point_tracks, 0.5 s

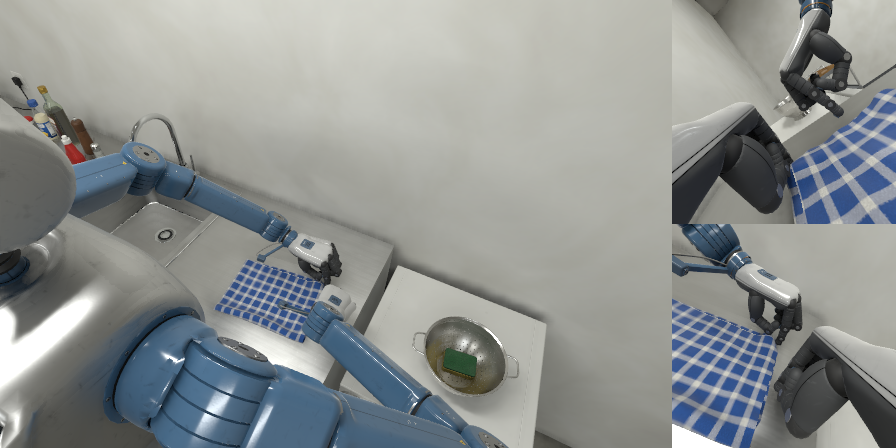R -47 290 1180, -21 58 79, 45 -66 61, 0, tips 30 62 114, 25 65 176, 9 62 106, -14 57 94, -31 55 85. L -21 205 1285, 42 78 47, -79 5 61, 0, tips 30 -63 114, 26 -57 172, 9 -62 105, -15 -58 94, -31 -55 85. Camera 1149, 3 -69 -72
0: (327.6, 299.2, 1.085)
1: (318.7, 317.9, 1.174)
2: (321.7, 312.8, 1.186)
3: (0.030, 0.062, 0.114)
4: (0.025, 0.065, 0.176)
5: (0.009, 0.062, 0.106)
6: (-0.014, 0.057, 0.094)
7: (-0.031, 0.055, 0.085)
10: (313.3, 257.0, 1.229)
11: (326.5, 282.7, 1.291)
12: (331.1, 282.9, 1.279)
13: (0.030, -0.063, 0.114)
14: (0.026, -0.057, 0.172)
15: (0.009, -0.062, 0.105)
16: (-0.015, -0.058, 0.094)
17: (-0.031, -0.055, 0.085)

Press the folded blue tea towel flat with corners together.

0: (327.5, 299.2, 1.085)
1: (318.5, 317.9, 1.173)
2: (321.5, 312.8, 1.185)
3: (0.030, 0.063, 0.114)
4: (0.025, 0.068, 0.177)
5: (0.009, 0.061, 0.106)
10: (312.8, 253.7, 1.213)
11: (326.2, 279.8, 1.276)
12: (330.9, 280.0, 1.263)
13: (0.031, -0.063, 0.114)
14: (0.024, -0.067, 0.176)
17: (-0.031, -0.055, 0.084)
